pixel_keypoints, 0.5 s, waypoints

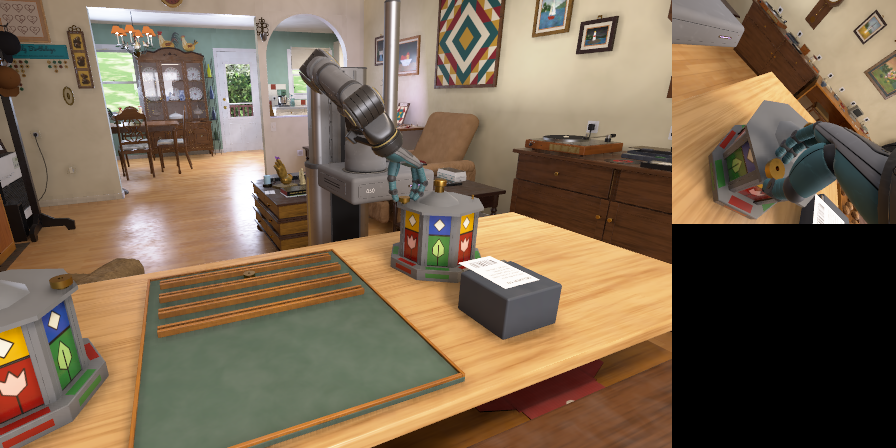R 149 -61 855, 2 95 31, 93 -13 35, 30, tips 13 18 105, 20 61 105, 5 61 105. Base. Camera 381, -2 -95 -32

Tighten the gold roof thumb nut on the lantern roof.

R570373501567459490567453513t500504500i500498500m500498500 B500500500
